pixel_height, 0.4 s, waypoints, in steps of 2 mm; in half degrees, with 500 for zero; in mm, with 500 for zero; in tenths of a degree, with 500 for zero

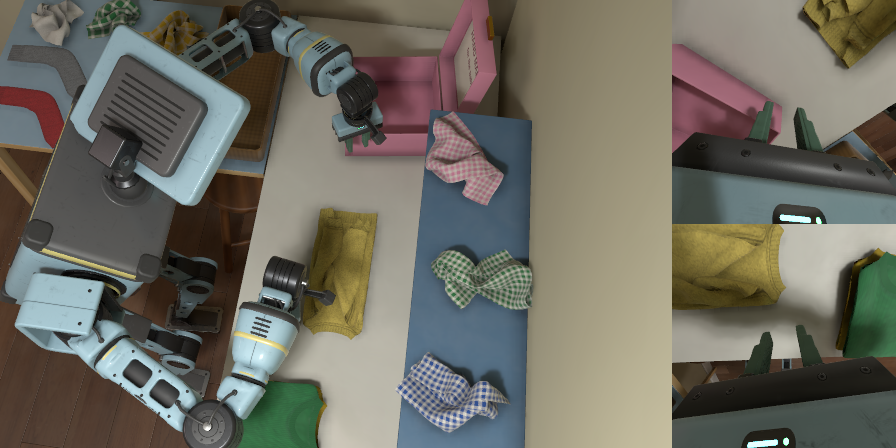R -110 1486 513, 0 100 0, 4 0 -100, 34. L 40 1476 941, 2 100 0, -93 2 -37, 30. Base. Camera 2399, -1 90 44, 100 1 0

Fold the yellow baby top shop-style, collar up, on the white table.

R291310456 L351145461500500500500 B511507500
